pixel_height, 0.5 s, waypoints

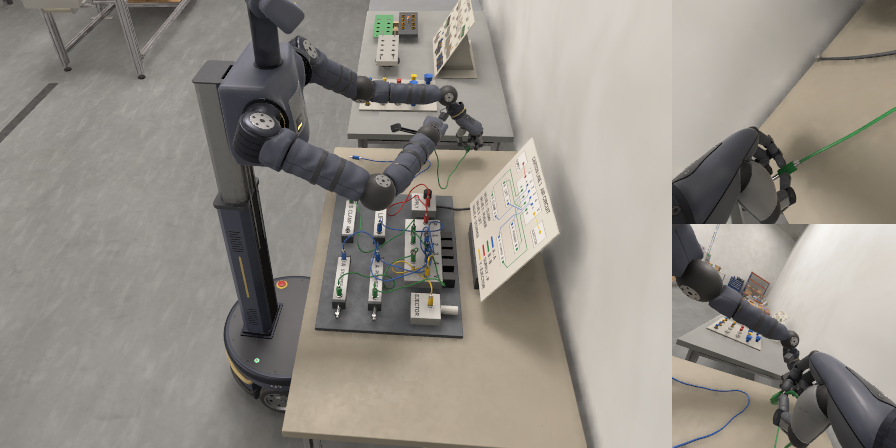R 254 1032 1579, 2 88 47, 35 -44 82, 0, tips 18 37 106, 19 55 108, 7 45 63, -10 43 56, -22 41 51. L 444 1211 1772, 0 100 0, -90 0 43, 2, tips 18 -34 106, 18 -57 108, 6 -44 63, -10 -42 57, -22 -41 52. Base. Camera 1250, -3 66 75, 100 4 0

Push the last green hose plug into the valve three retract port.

R423146202492504501500t501506497i501494496m500500500r500500500l500500500 L467142072495498502498t501493496i501508495m500499499r499499499l501501500 B500500500
